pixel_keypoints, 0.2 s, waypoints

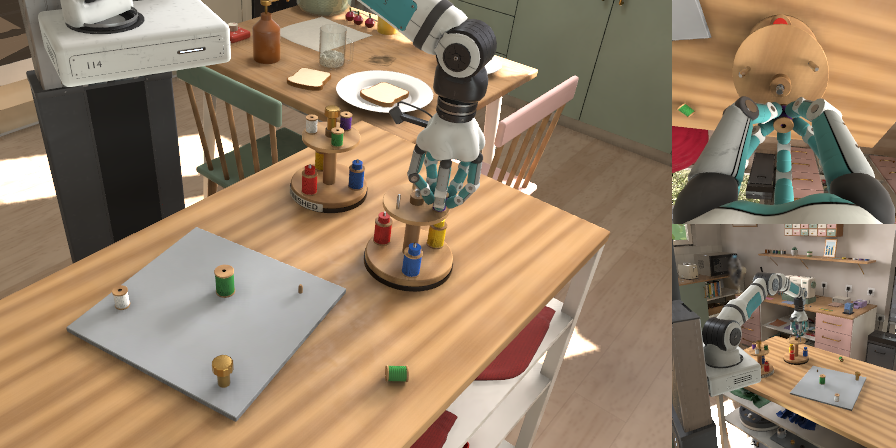R 173 -46 1090, -4 80 59, 100 0 7, 18, tips 0 -18 147, 16 -6 147, 10 13 146, -10 13 147, -17 -6 147. Base. Camera 754, 5 -81 -59

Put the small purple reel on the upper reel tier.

R615361500593457500614457500t500499500i501500500m500501500r500501500l499500500 B500500500
